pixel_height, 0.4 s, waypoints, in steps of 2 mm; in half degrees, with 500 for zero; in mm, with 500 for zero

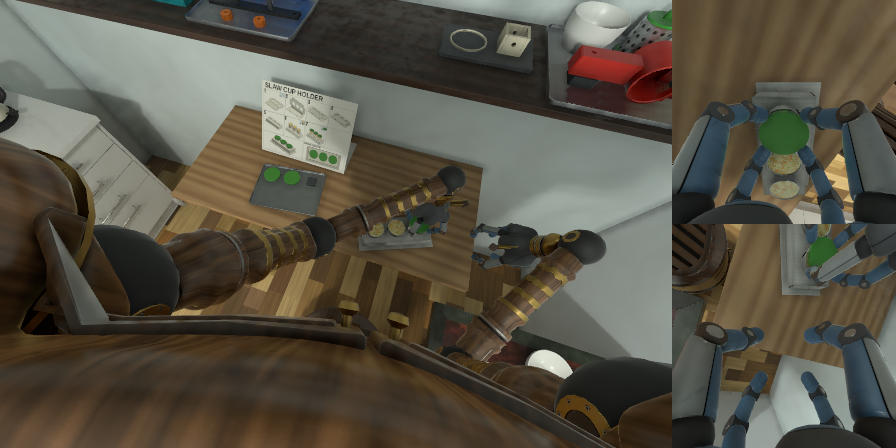R 504 820 307, -23 91 35, 68 -11 73, 84, tips 0 -52 179, 52 0 179, 0 52 178, -52 0 179. L 319 887 424, -1 100 0, 74 1 -67, 69, tips 0 45 178, 44 0 178, 0 -44 178, -44 0 178. Camera 1822, 0 90 43, 100 0 0

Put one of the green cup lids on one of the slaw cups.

R484245501500500500501t500500500i500500500m500499500r500499500 L417224459500500499485t500494498i491501497m500508498r509501498
